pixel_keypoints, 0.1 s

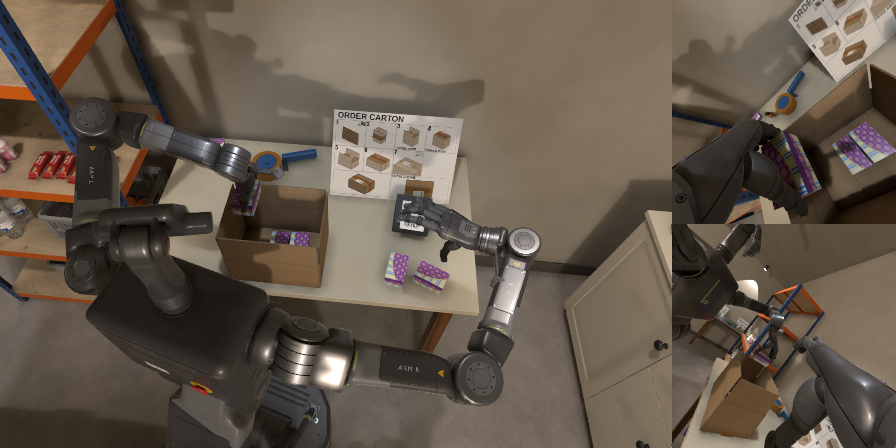R 197 36 1042, -66 19 73, -66 -61 -43, 96, tips 15 -36 106, 21 130 107, 4 131 108, -12 131 105, -30 124 85. L -242 -82 1220, -15 67 73, -6 73 -68, 95, tips 15 9 124, 21 -102 125, 4 -100 126, -13 -101 122, -28 -97 106. Base. Camera 2047, 0 -57 -82

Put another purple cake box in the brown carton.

R626508500596543500567499500t500500500i500501500m500500501l500501499 L413407506408476510416438501t500475504i500515503m500505500r500504501l500500500 B500500500
